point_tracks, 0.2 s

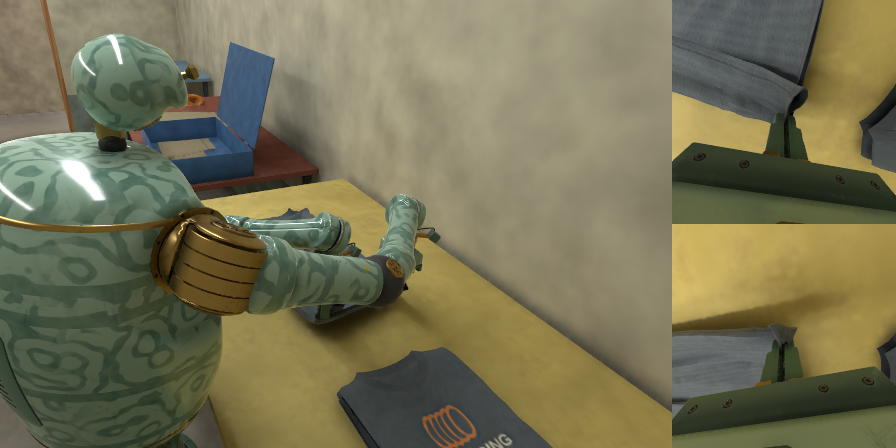R 153 153 1151, -3 86 51, 50 46 -73, 4. L -28 201 1047, -7 87 49, 50 46 -73, 4. Base. Camera 726, 4 -89 -45
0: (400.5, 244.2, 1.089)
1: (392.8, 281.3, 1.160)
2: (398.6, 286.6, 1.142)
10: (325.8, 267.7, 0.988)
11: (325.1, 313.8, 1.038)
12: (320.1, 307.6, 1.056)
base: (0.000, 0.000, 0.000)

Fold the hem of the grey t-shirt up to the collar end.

0: (399.3, 235.9, 1.084)
1: (394.1, 275.0, 1.150)
2: (398.8, 279.1, 1.135)
10: (324.7, 258.2, 0.985)
11: (325.1, 306.2, 1.031)
12: (319.8, 299.9, 1.050)
